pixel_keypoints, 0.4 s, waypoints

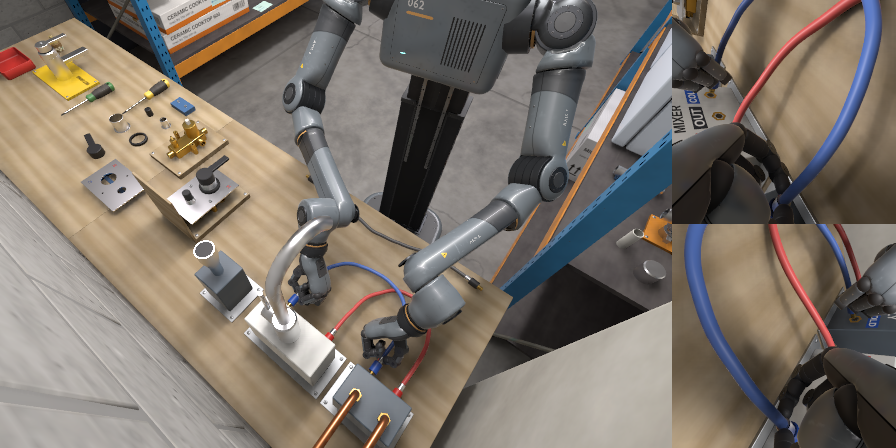R -90 173 848, -62 59 51, 62 77 -14, 1, tips 17 31 107, 25 54 109, 6 44 64, -14 43 56. L 95 300 771, -8 95 29, 85 22 -48, 1, tips 17 -32 107, 25 -55 109, 6 -45 64, -13 -42 57. Base. Camera 1721, 1 -53 -85

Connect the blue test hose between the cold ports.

R489572493457607493461614494t503516493i499485490m500500500r500500500 L546637493543712495536707491t503484493i499514490m500500500r500501501 B500500500
